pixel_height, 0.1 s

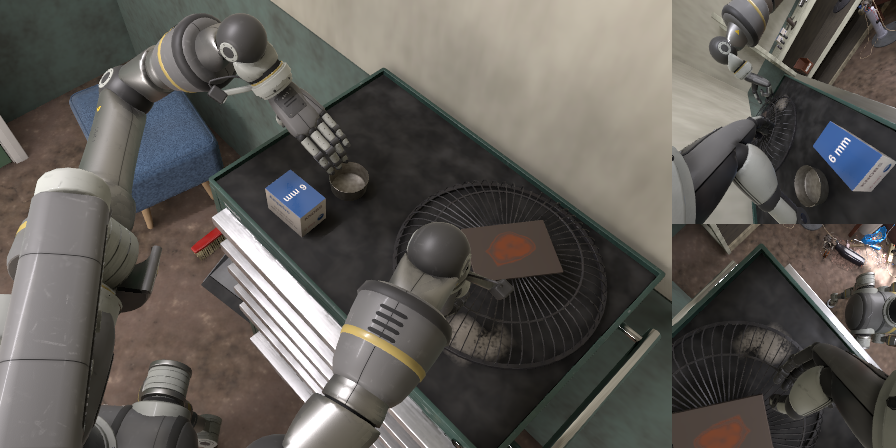R 192 777 406, 58 58 57, -42 81 -41, 12, tips 13 27 104, 20 52 105, 5 52 105, -9 34 56, -18 33 50. L -46 734 639, 23 96 14, -63 3 78, 81, tips 13 31 89, 18 -110 90, 3 -110 91, -10 -111 88, -26 -105 70. Camera 875, 0 83 55, 100 0 0

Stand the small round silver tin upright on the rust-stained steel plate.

R456297121501503499501t500500500i500500500m501499500r500500500l500500500 L314148135506503496499t500500500i500500500m500500500r500500500
